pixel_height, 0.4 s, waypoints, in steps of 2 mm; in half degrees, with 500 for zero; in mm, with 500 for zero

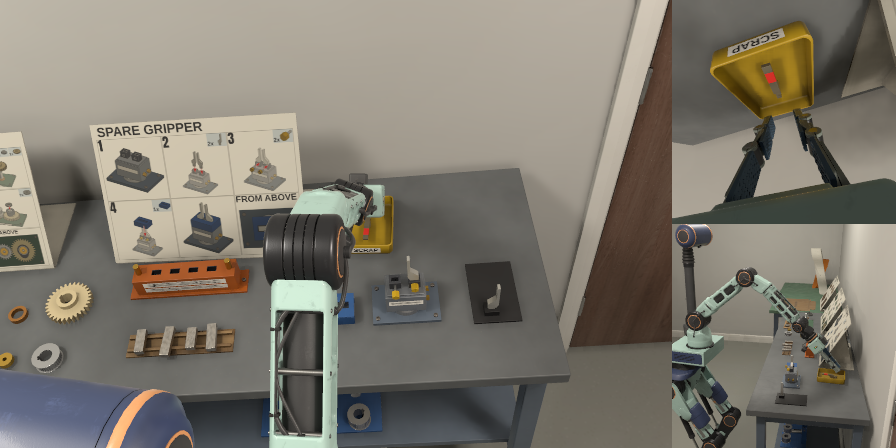R -47 1070 987, 7 73 68, -99 0 11, 34. Camera 2002, -8 75 65, 99 10 0

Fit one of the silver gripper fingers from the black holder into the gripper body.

R365198472499506500500
